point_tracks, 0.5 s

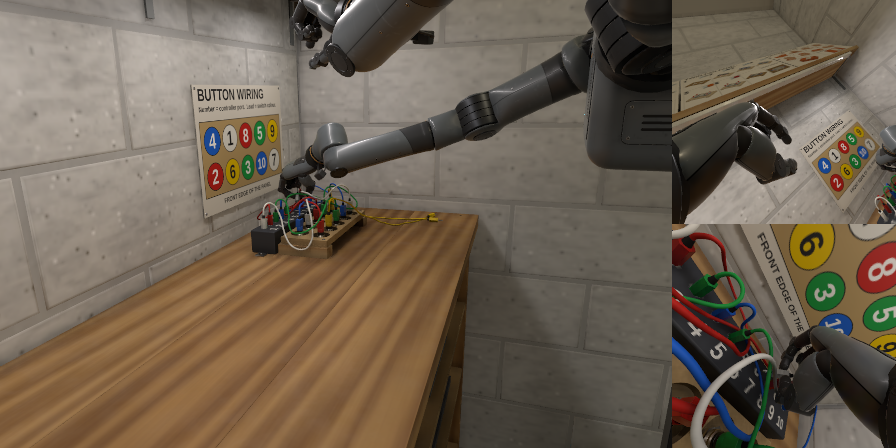R -107 -76 1324, 3 72 70, -95 -19 24, 0, tips 16 34 107, 25 56 110, 6 45 64, -14 43 56. L -40 -280 766, -45 38 81, 34 91 -24, 12, tips 17 -27 123, 25 -66 125, 6 -43 74, -13 -40 66. Base. Camera 1226, -2 -96 -27
0: (292.5, 160.9, 1.240)
1: (299.8, 196.4, 1.321)
2: (293.1, 195.1, 1.326)
3: (0.016, 0.034, 0.107)
4: (0.025, 0.056, 0.110)
5: (0.006, 0.045, 0.064)
6: (-0.014, 0.043, 0.056)
10: (345.5, -8.4, 0.669)
11: (313.6, 57.3, 0.762)
12: (307.3, 41.1, 0.769)
13: (0.017, -0.027, 0.123)
14: (0.025, -0.066, 0.125)
15: (0.006, -0.043, 0.074)
16: (-0.013, -0.040, 0.066)
base: (0.000, 0.000, 0.000)

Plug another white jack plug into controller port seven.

0: (292.0, 160.6, 1.240)
1: (299.5, 196.1, 1.321)
2: (292.6, 194.8, 1.326)
3: (0.018, 0.041, 0.104)
4: (0.024, 0.049, 0.105)
5: (0.006, 0.045, 0.063)
10: (345.5, -8.4, 0.669)
11: (313.8, 57.4, 0.762)
12: (307.3, 41.0, 0.769)
13: (0.016, -0.027, 0.123)
15: (0.006, -0.043, 0.075)
